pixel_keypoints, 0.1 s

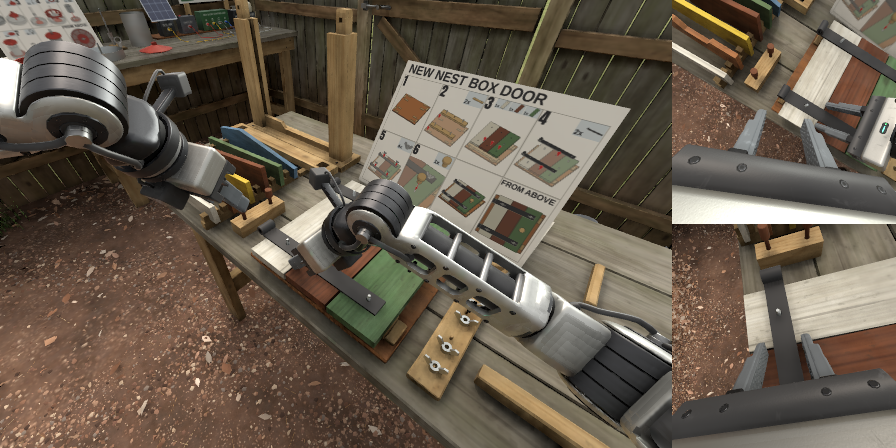R -50 51 502, -48 31 82, 65 -51 57, 44. L -163 -37 423, 19 30 94, 93 25 -27, 46. Base. Head 12 42. Camera 433, 0 -74 -67

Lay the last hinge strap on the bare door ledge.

R505508488457555490483524491 B500500500
